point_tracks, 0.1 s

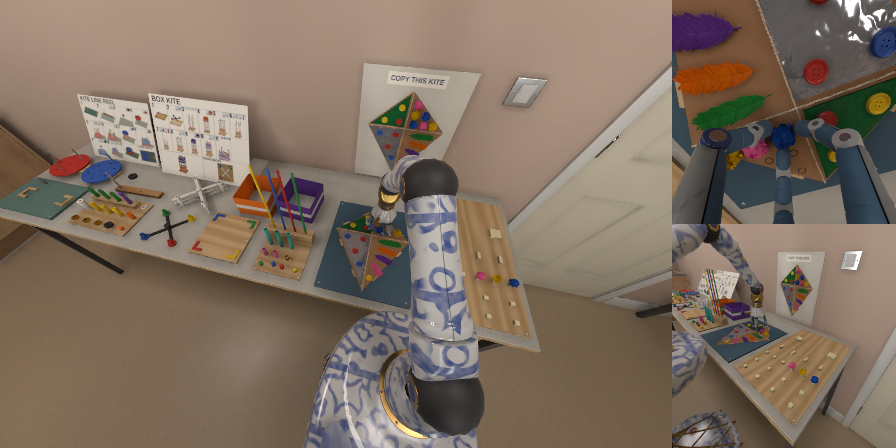R 178 21 918, -1 60 80, -41 -73 55, 30, tips 0 -23 146, 19 11 146, -21 11 146. Base. Camera 1519, 0 -60 -80
0: (383.7, 209.2, 0.822)
1: (381.6, 232.8, 0.904)
2: (375.3, 223.7, 0.932)
3: (0.000, -0.023, 0.146)
4: (0.019, 0.011, 0.146)
5: (-0.021, 0.011, 0.146)
base: (0.000, 0.000, 0.000)

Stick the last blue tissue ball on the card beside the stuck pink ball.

0: (385.0, 206.7, 0.809)
1: (383.0, 231.3, 0.891)
2: (376.1, 221.4, 0.920)
3: (0.000, -0.026, 0.146)
4: (0.022, 0.014, 0.147)
5: (-0.023, 0.012, 0.146)
